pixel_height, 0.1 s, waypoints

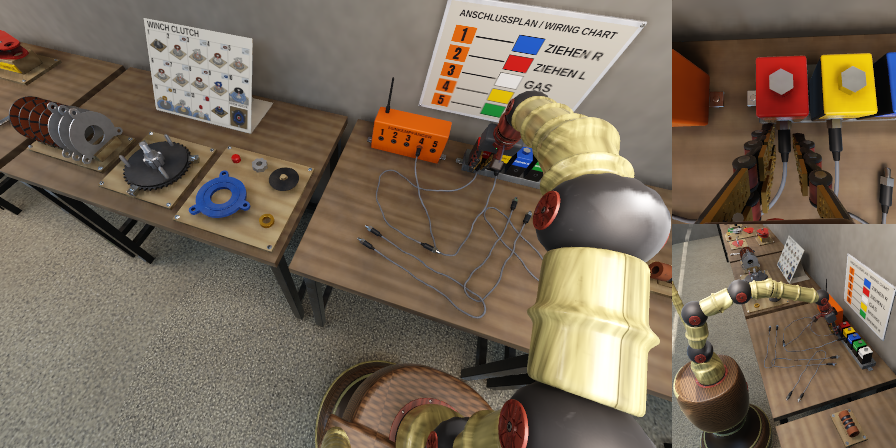R 447 668 626, 10 94 32, 95 1 -32, 20. Base. Camera 740, 0 85 52, 100 0 0

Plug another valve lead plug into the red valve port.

R479163073500500500505 B500501500
